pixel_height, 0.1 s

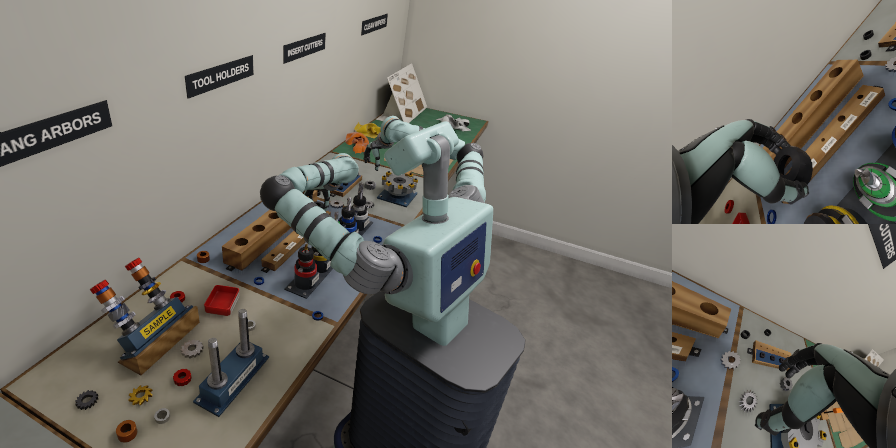R 183 767 1613, 0 100 0, -44 0 90, 58, tips 13 4 104, 20 74 106, 5 74 105. L -16 794 1324, 0 100 0, 85 0 -53, 42, tips 12 -11 105, 20 -66 105, 5 -66 105. Base. Camera 1002, 3 55 84, 100 -6 0

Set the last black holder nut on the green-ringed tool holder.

R371163235500500500499t499500500i500500500m500500501 L330202215500506500485t502479496i499510498m500512497 B500500500
